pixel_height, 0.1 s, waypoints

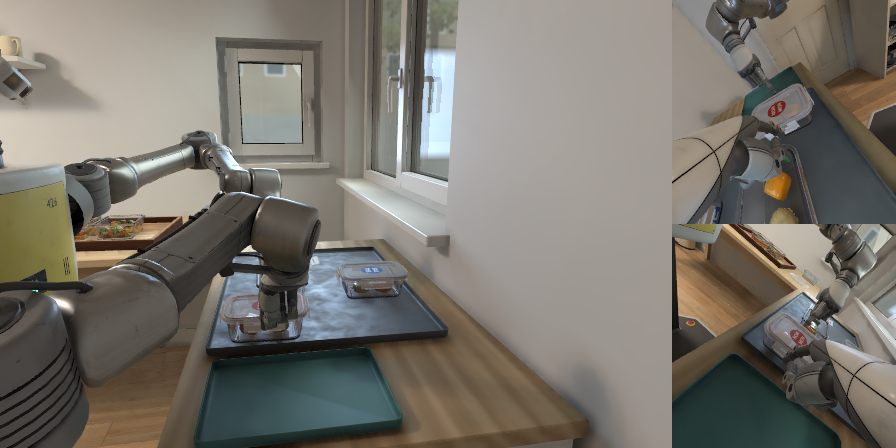R -98 338 629, 2 100 -5, -22 5 97, 0, tips 27 85 102, 31 119 131, 5 43 70, -11 40 63. L -163 338 928, -4 100 5, -34 -6 94, 0, tips 27 -85 102, 32 -123 130, 6 -43 70, -11 -40 64. Base. Camera 402, 0 22 98, 100 0 0

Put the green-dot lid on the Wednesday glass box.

R276320094501500501500t500502499i500499500m500500499r500500500 L266264093499500500500t500500500i499504501m501500499r500500500 B500500500
